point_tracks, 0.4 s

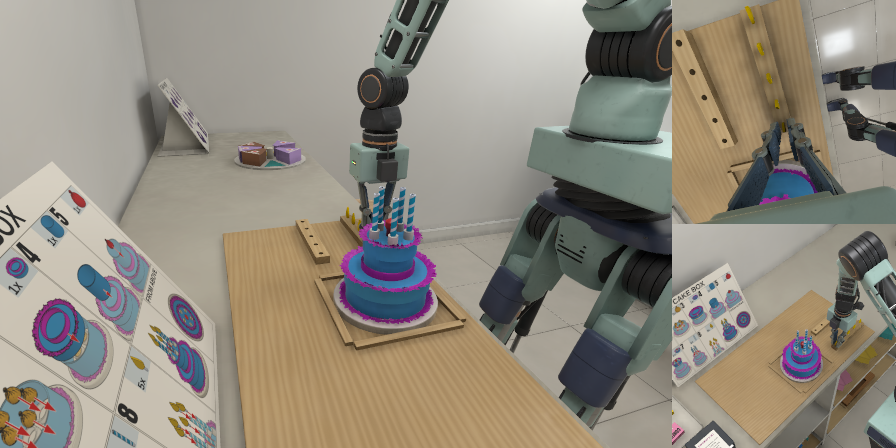R 76 23 778, -2 92 40, 95 -10 28, 14. Base. Camera 383, 2 -91 -40
0: (376.4, 176.8, 0.730)
1: (364.9, 235.3, 0.773)
2: (380.7, 233.3, 0.783)
base: (0.000, 0.000, 0.000)

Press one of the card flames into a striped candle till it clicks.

0: (376.3, 176.9, 0.729)
1: (367.8, 235.0, 0.774)
2: (377.5, 233.9, 0.780)
